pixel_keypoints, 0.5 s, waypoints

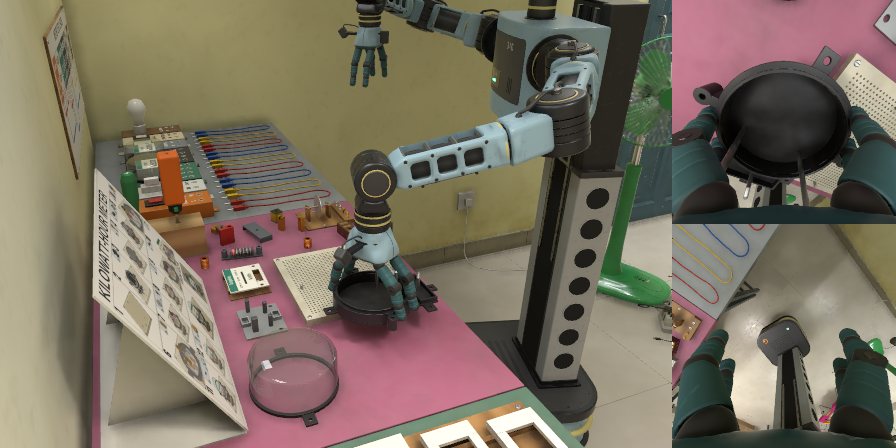R 91 -406 1568, 2 89 45, 46 -41 79, 112, tips 19 -66 131, 19 66 131, -19 66 131, -19 -66 131. L 61 123 978, 2 90 44, -77 -27 58, 112, tips 19 71 127, 19 -73 127, -19 -73 127, -19 72 127. Base. Camera 612, -1 -89 -45

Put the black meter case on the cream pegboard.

R532212500t500500500i500500500m500500500r500500500 L502471612478541603531573610t499465507i500557505m500558505r500444505 B500500500
